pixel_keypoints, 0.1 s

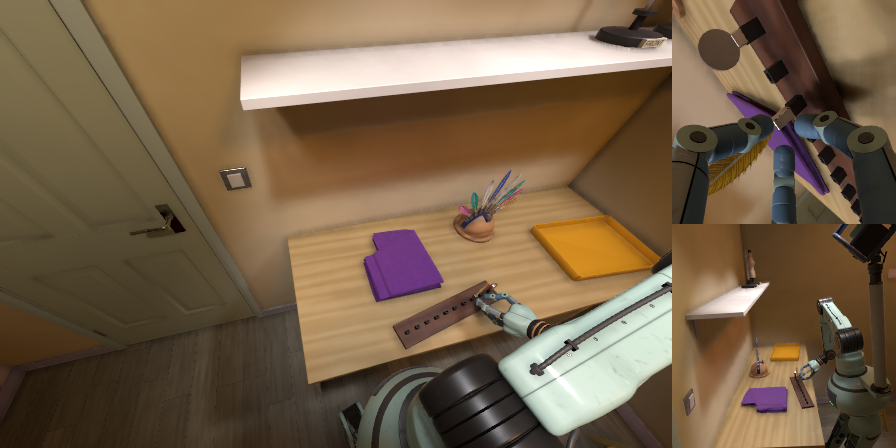R 480 254 802, -34 -19 92, -67 73 -10, 20, tips 0 -18 146, 16 9 146, -16 9 146. Base. Camera 834, 0 -66 -76

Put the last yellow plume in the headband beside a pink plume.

R683645505650605505640623504t500500499i499499500m500500500 B500500500
